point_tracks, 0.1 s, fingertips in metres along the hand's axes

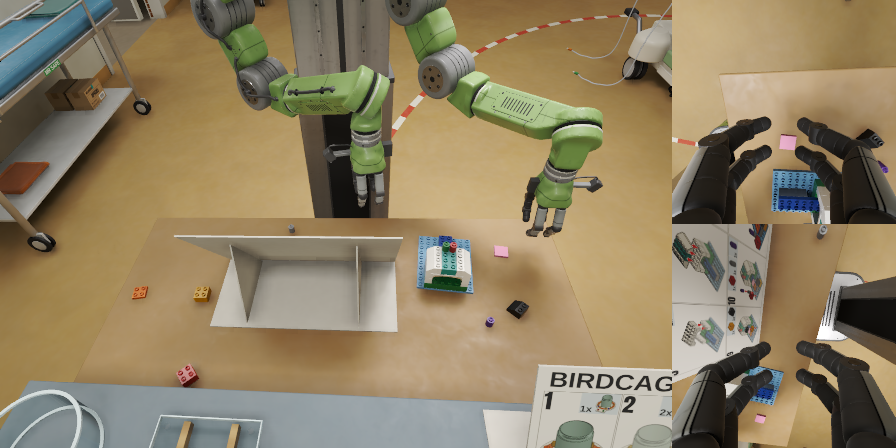R 72 -69 918, 7 68 73, -13 -72 68, 28, tips 18 -22 147, 18 22 146, -18 22 147, -18 -22 147. L 462 1 923, 7 68 73, -14 73 -67, 28, tips 19 22 146, 18 -22 146, -18 -22 146, -18 21 146. Base. Camera 802, -7 -68 -73
0: (365.7, 150.1, 0.830)
1: (368.6, 199.8, 0.901)
2: (364.8, 185.9, 0.934)
3 thumb: (0.018, -0.022, 0.147)
4 index: (0.018, 0.022, 0.146)
5 middle: (-0.018, 0.022, 0.147)
6 ring: (-0.018, -0.022, 0.147)
10: (552.8, 184.2, 0.836)
11: (538.1, 231.3, 0.907)
12: (533.9, 216.1, 0.939)
13 thumb: (0.019, 0.022, 0.146)
14 index: (0.018, -0.022, 0.146)
15 middle: (-0.018, -0.022, 0.146)
16 ring: (-0.018, 0.021, 0.146)
base: (0.000, 0.000, 0.000)

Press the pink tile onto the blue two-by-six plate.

0: (365.5, 149.7, 0.830)
1: (368.4, 199.5, 0.901)
2: (364.7, 185.7, 0.934)
10: (552.4, 183.8, 0.836)
11: (537.9, 231.0, 0.907)
12: (533.7, 215.7, 0.939)
16 ring: (-0.018, 0.022, 0.146)
base: (-0.032, -0.030, 0.022)
